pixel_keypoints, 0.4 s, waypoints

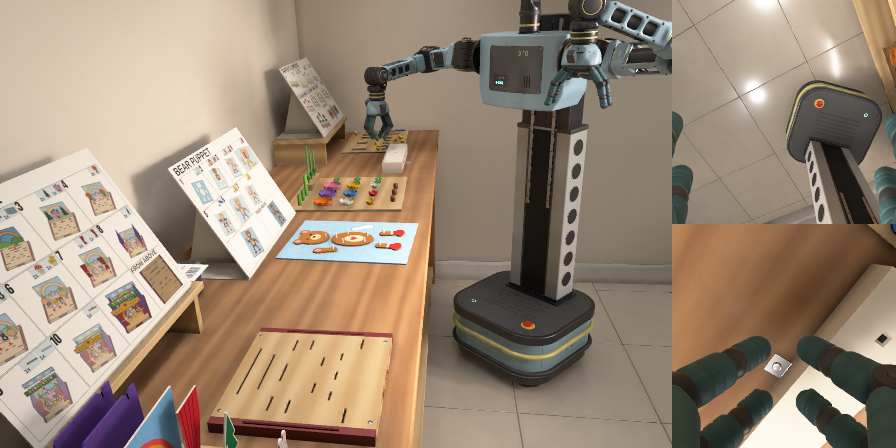R 162 -334 2096, 7 93 35, 91 -20 36, 14, tips 19 -15 131, 19 15 131, -19 15 131, -19 -15 131. L 596 -305 1363, 7 93 36, -77 -18 61, 112, tips 19 66 131, 19 -66 131, -19 -66 131, -19 66 131. Base. Camera 1343, -7 -93 -37

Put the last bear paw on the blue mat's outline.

R544310575541355571549352577t500501500i500499500m500500500r500500500 L743239500712313500767317500 B500500500
